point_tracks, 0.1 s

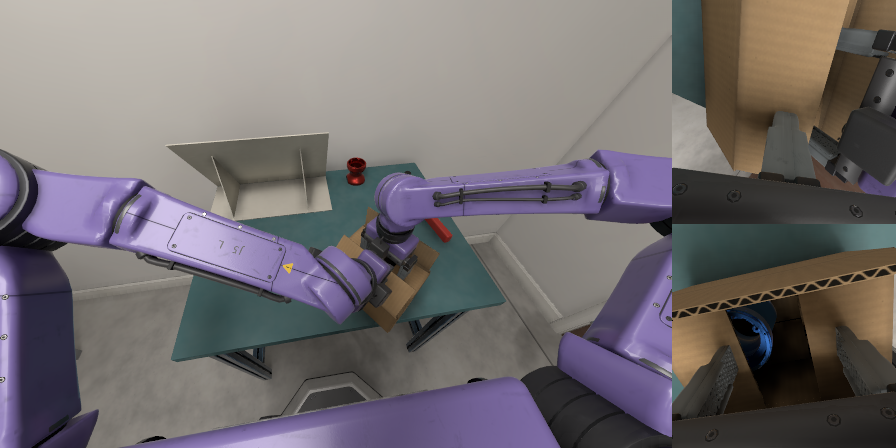R 110 92 527, 0 64 77, 69 55 -46, 94. L 89 113 464, 44 18 88, 57 -81 -12, 0. Base. Head -8 50. Camera 572, 0 -64 -77
0: (391.5, 230.8, 0.435)
1: (363.6, 247.4, 0.553)
2: (401.7, 278.2, 0.501)
10: (357.4, 279.9, 0.359)
11: (380.8, 273.8, 0.463)
12: (375.0, 281.4, 0.465)
base: (0.000, 0.000, 0.000)
head: (-0.141, 0.872)

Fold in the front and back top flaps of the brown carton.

0: (396.9, 214.1, 0.398)
1: (365.7, 235.9, 0.516)
2: (407.1, 267.8, 0.464)
10: (359.8, 278.3, 0.367)
11: (381.7, 272.3, 0.472)
12: (376.1, 279.8, 0.474)
